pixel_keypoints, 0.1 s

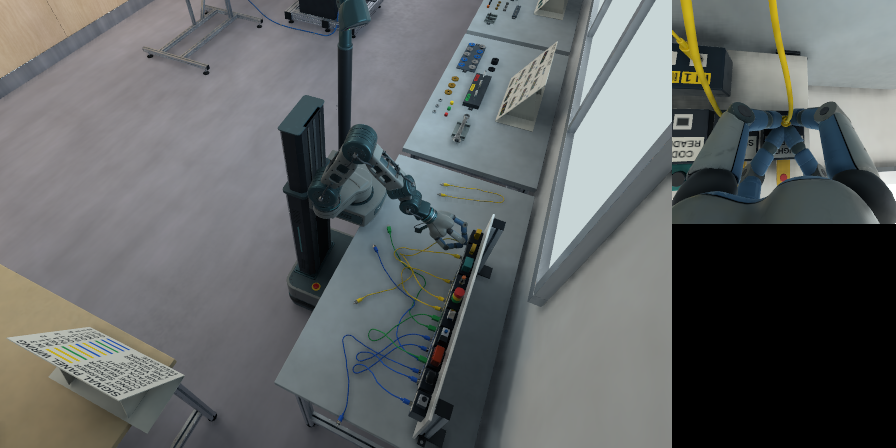R 465 63 1468, 79 54 30, 59 -79 -15, 6, tips 0 -16 154, 20 0 157, 0 9 152, -9 0 152. Base. Camera 1385, -1 -59 -81

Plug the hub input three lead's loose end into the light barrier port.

R602498500621530500628519499t500497500i503500500m500503500r497500500 B500500500
